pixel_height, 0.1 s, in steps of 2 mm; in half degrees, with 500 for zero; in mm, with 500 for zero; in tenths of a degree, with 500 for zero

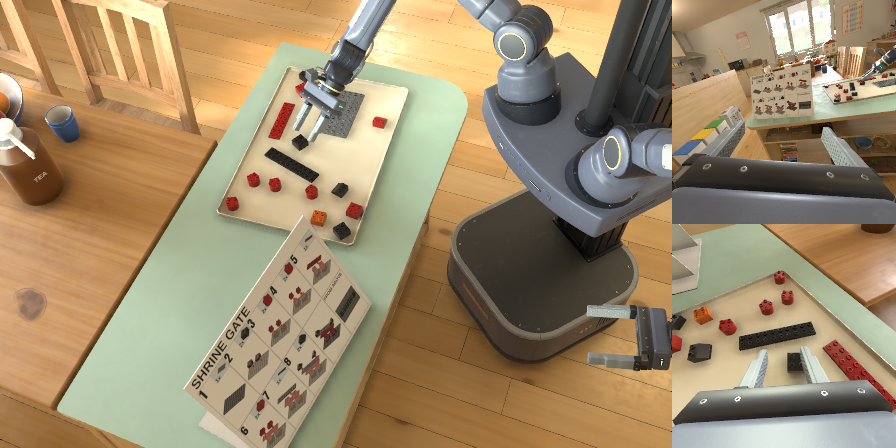R -180 1435 1242, -54 65 -53, -70 0 71, 46. L 379 1234 561, -97 16 18, 23 33 92, 110. Base. Camera 2220, -6 83 55, 100 7 0

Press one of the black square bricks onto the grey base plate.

R297130388496509506500 L593333493500500500500 B500500500
